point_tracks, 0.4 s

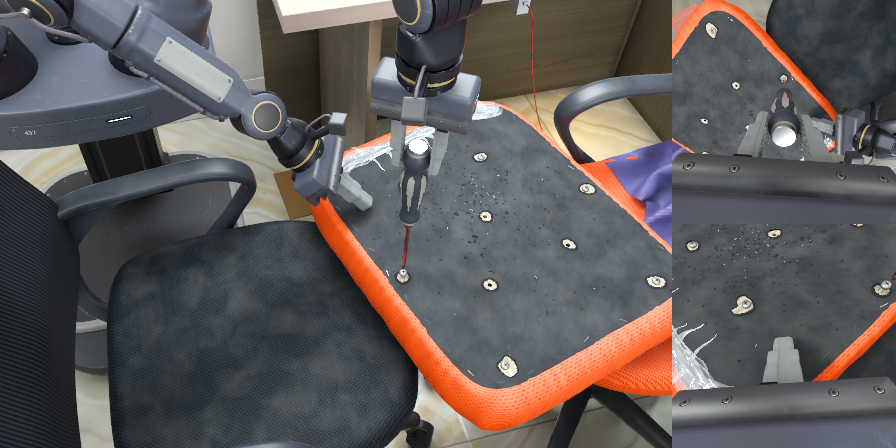R 42 -37 1099, 68 53 50, -13 76 -64, 0. L 97 -78 838, 0 65 76, -94 -26 22, 35. Camera 1470, 0 -65 -76
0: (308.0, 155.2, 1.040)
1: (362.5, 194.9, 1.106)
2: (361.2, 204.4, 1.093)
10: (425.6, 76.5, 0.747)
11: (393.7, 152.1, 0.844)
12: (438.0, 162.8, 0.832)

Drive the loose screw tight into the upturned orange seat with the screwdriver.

0: (307.8, 156.1, 1.040)
1: (362.0, 196.0, 1.107)
2: (360.6, 205.4, 1.094)
10: (425.6, 84.7, 0.754)
11: (396.9, 160.8, 0.849)
12: (434.4, 167.1, 0.843)
